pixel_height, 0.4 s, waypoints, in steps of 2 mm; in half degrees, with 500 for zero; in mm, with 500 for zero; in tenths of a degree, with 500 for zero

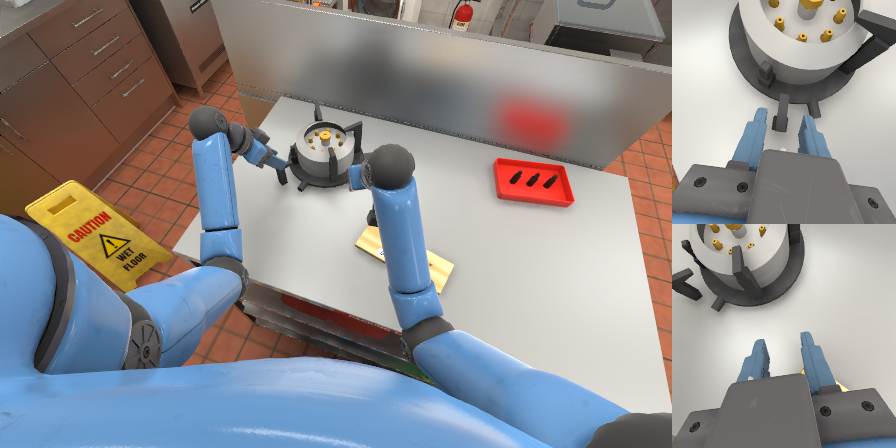R 64 552 451, -11 83 55, 98 0 19, 37. L -162 603 566, 45 82 35, 61 0 -79, 38. Base. Camera 1606, 0 86 51, 100 0 0

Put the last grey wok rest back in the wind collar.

R362180527 L277171476500499500500 B500500500
